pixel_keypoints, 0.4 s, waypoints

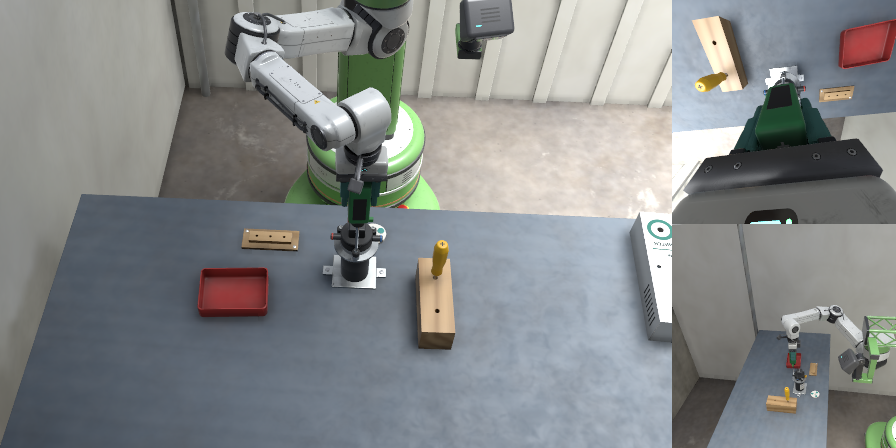R 45 -52 1545, -2 62 78, -100 1 -4, 46. Base. Camera 2344, 2 -62 -78

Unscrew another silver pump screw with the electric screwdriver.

R525400504536463503507463504 B500500500
